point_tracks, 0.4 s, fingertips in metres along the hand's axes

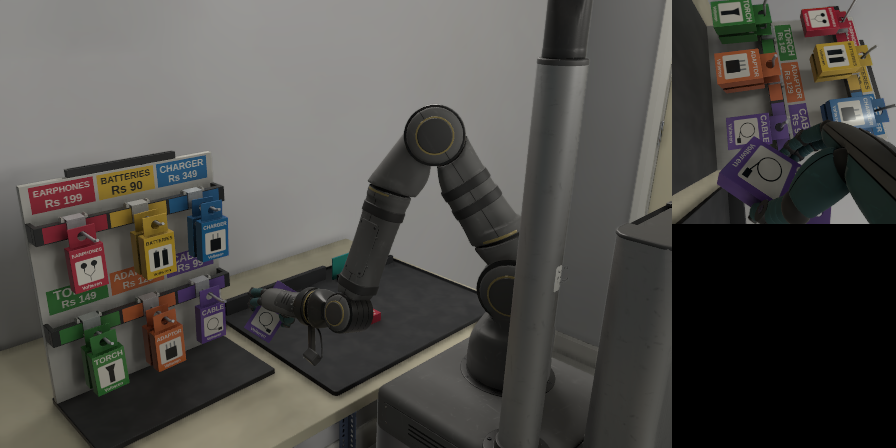R -125 167 1165, -26 37 89, -85 -52 -3, 51, tips 14 6 105, 18 69 105, 3 70 105. Base. Camera 682, 0 -94 -34
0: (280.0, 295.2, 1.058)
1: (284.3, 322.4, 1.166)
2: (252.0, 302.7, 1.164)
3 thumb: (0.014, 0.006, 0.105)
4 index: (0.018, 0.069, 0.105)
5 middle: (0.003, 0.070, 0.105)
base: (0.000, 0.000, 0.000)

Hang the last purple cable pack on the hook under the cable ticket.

0: (276.4, 311.0, 1.041)
1: (271.6, 324.0, 1.155)
2: (242.8, 316.2, 1.139)
3 thumb: (0.014, 0.020, 0.104)
4 index: (0.018, 0.060, 0.104)
5 middle: (0.003, 0.064, 0.104)
